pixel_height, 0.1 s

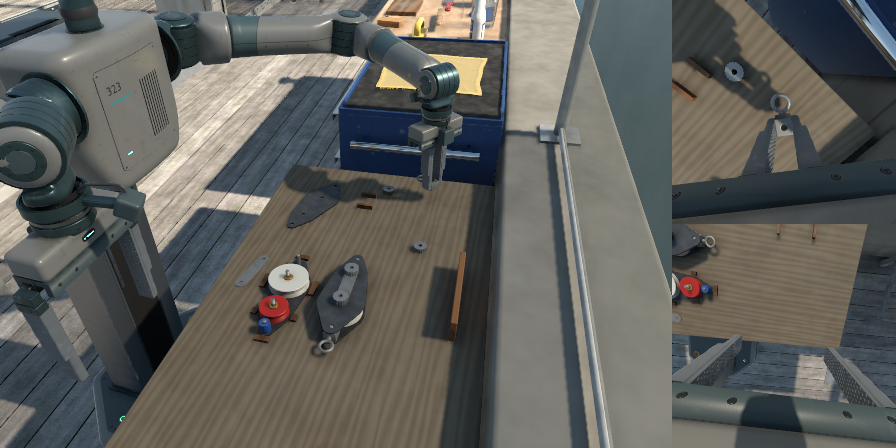R -301 476 434, 0 100 0, -32 0 -95, 128. L 209 689 1072, 1 100 0, 82 -1 57, 24. Base. Camera 739, -3 60 80, 100 4 0

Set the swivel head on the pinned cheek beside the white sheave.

R112325263500500500500 L416178079500512500477 B500500500
